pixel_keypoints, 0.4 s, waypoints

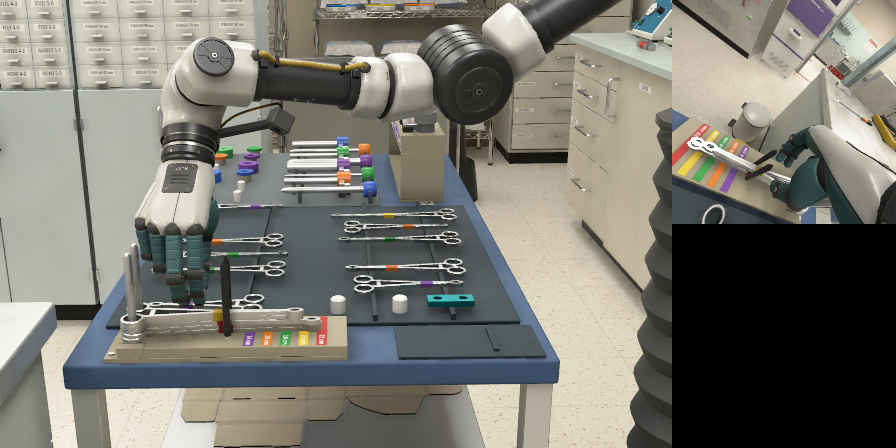R -153 70 941, 2 95 31, -10 31 -95, 25, tips 15 26 124, 23 67 125, 6 67 125, -10 42 60, -22 40 55. Base. Camera 426, -1 -95 -31

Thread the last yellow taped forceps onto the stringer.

R368342506383494502367510509t500500500i500499500m500500500r500500504l501500503 B500500500
